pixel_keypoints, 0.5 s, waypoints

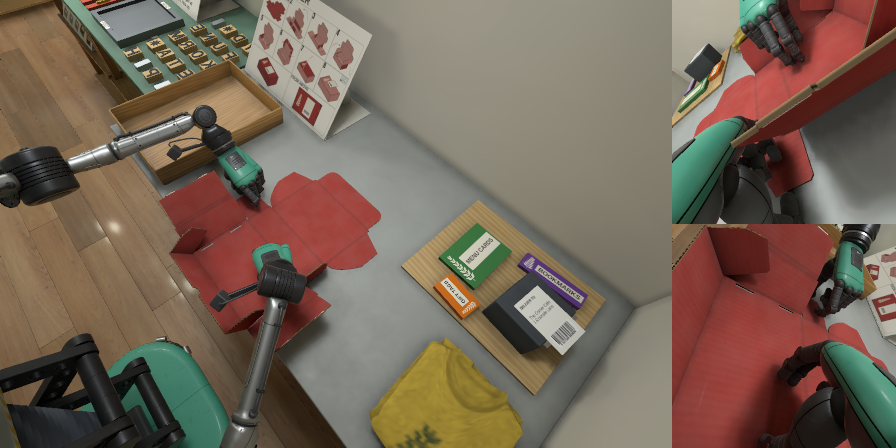R -148 119 762, -4 52 85, -37 -80 47, 60, tips 15 8 124, 23 84 125, 6 84 125, -10 41 65, -21 39 59. L -230 -64 892, 4 59 81, -72 -54 43, 21, tips 17 -22 106, 17 -73 108, 6 -43 74, -10 -40 66, -22 -39 60. Base. Camera 734, 4 -52 -85

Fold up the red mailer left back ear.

R427549517438605517429562512t500502500i500499500m500500500r500500499l500500500 L401416501408457502419472498t500501502i499500500m500500500l501499499
